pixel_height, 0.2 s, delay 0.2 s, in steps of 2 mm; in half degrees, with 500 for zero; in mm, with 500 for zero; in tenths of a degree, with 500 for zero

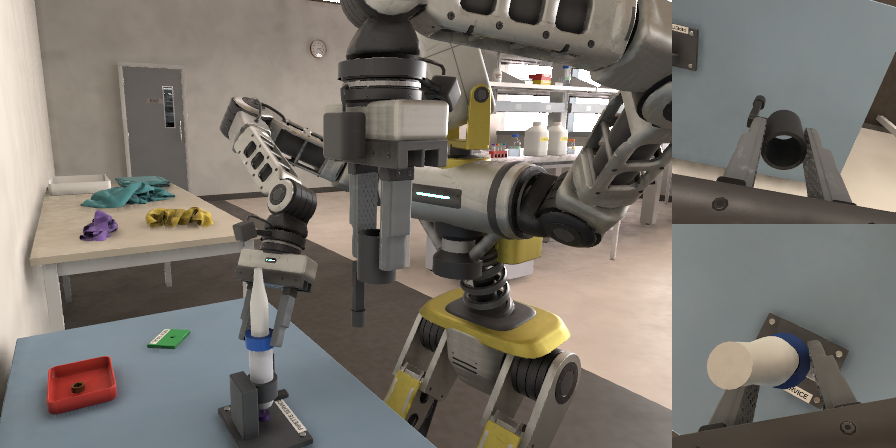R -108 300 650, -19 87 -46, -92 0 38, 42. L 36 104 397, 0 100 0, 49 0 -87, 32. Base. Camera 1208, 0 20 98, 100 0 0

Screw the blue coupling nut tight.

R260335454500527500487 L377248552500500500486 B500500500
